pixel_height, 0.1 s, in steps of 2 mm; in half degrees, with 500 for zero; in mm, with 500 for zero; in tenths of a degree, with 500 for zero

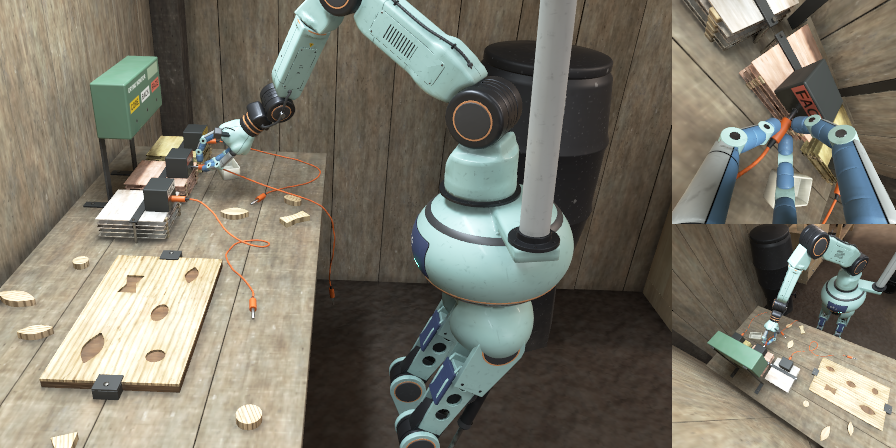R -311 625 1494, -73 68 7, -26 -37 89, 15, tips 0 -13 149, 16 9 146, -12 9 150. Base. Camera 1529, 2 47 88, 100 -3 0

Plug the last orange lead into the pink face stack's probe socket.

R205163451500500500486t500505498i499500501m506493496 B500500500
